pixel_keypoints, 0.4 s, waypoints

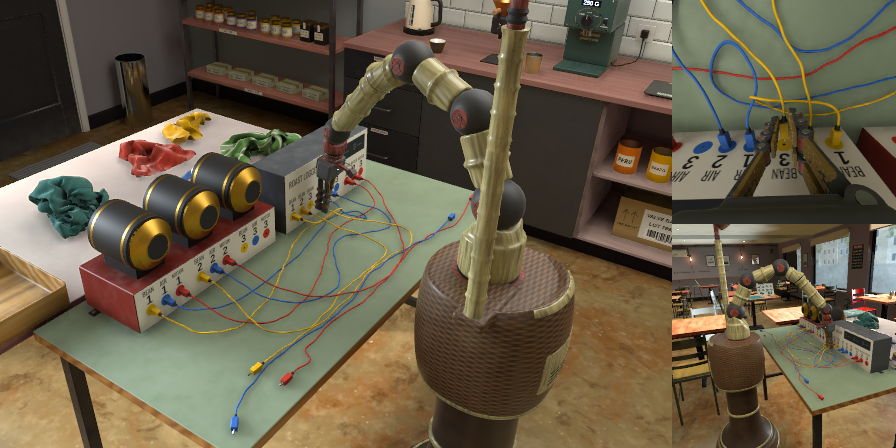R -39 -64 2171, -15 79 59, -56 42 -71, 13. Base. Camera 1135, 1 -86 -51

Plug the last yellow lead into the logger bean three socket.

R492426502488469500485472504 B500500500
